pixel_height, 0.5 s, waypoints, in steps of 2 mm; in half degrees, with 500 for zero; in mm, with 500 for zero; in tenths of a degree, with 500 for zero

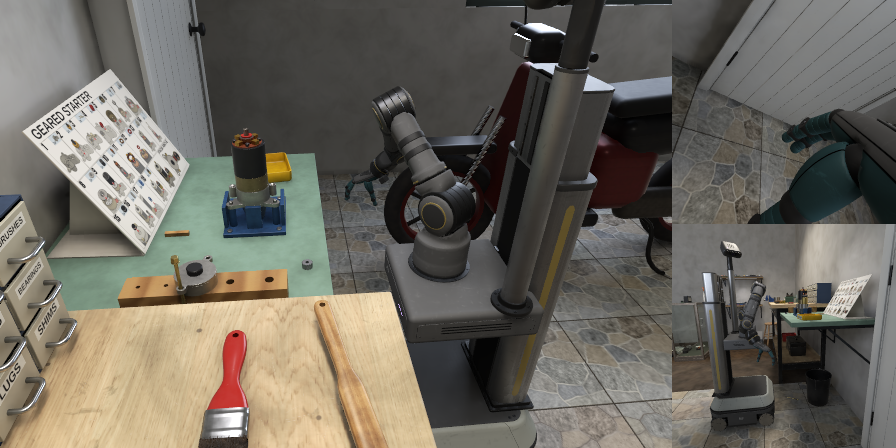R 83 757 1363, 0 100 0, -90 0 43, 81, tips 13 -10 103, 20 89 104, 5 88 106. Base. Camera 1379, 0 53 85, 100 0 0

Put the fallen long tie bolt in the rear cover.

R360213285t500499500i500500500m500500500 B500500500
